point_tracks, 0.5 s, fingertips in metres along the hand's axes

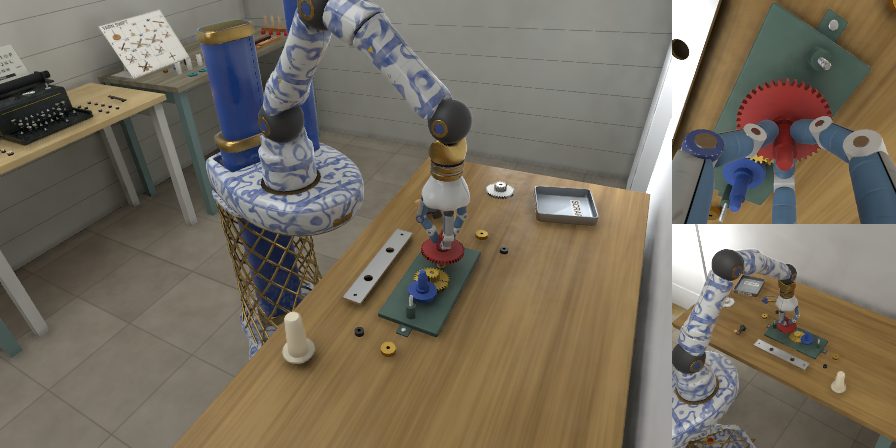R 217 30 948, 8 82 56, 86 23 -46, 13, tips 0 -14 146, 13 7 145, -13 8 145. Base. Camera 1504, -8 -82 -57
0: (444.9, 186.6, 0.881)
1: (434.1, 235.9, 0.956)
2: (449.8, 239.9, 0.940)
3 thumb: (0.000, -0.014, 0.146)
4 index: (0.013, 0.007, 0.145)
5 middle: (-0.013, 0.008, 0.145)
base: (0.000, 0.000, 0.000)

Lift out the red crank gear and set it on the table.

0: (445.5, 184.3, 0.877)
1: (437.5, 234.6, 0.950)
2: (447.3, 237.1, 0.940)
3 thumb: (0.000, -0.003, 0.141)
4 index: (0.000, 0.000, 0.138)
5 middle: (0.000, 0.000, 0.138)
